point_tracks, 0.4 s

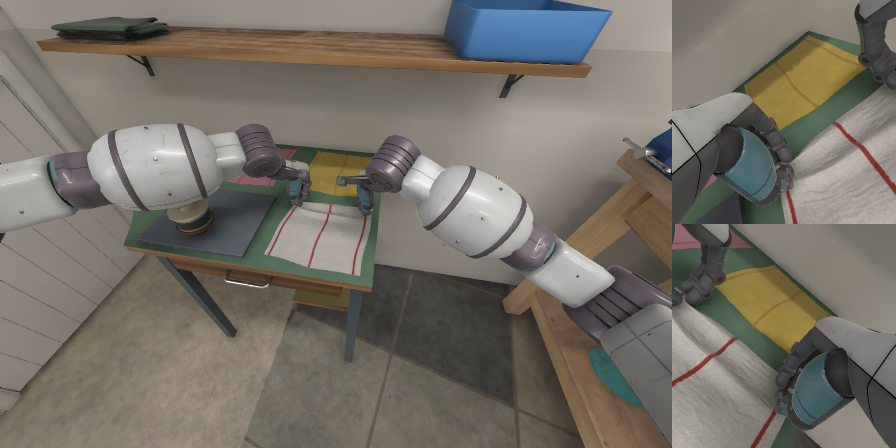R 85 -41 706, 0 70 71, -2 -71 70, 8, tips 23 50 148, 30 74 152, 6 83 153. L -111 -71 735, -1 69 72, -29 69 -66, 7, tips 23 -50 148, 30 -74 151, 6 -81 152. Base. Head 2 46. Camera 1239, 0 -70 -72
0: (368.3, 174.1, 0.620)
1: (364.7, 212.1, 0.696)
2: (363.7, 205.7, 0.716)
3: (0.023, 0.050, 0.148)
4: (0.030, 0.074, 0.152)
5: (0.006, 0.083, 0.153)
10: (294.0, 165.3, 0.649)
11: (296.8, 202.3, 0.726)
12: (300.2, 196.7, 0.744)
13: (0.023, -0.050, 0.148)
14: (0.030, -0.074, 0.151)
15: (0.006, -0.081, 0.152)
base: (0.000, 0.000, 0.000)
head: (0.035, 0.802)

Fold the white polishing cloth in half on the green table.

0: (368.5, 174.8, 0.618)
1: (365.3, 215.5, 0.686)
2: (363.5, 204.0, 0.721)
3: (0.021, 0.032, 0.154)
4: (0.030, 0.083, 0.155)
5: (0.006, 0.083, 0.155)
10: (293.5, 166.0, 0.647)
11: (294.3, 206.3, 0.714)
12: (301.7, 194.3, 0.753)
13: (0.021, -0.028, 0.154)
14: (0.030, -0.087, 0.156)
15: (0.006, -0.083, 0.154)
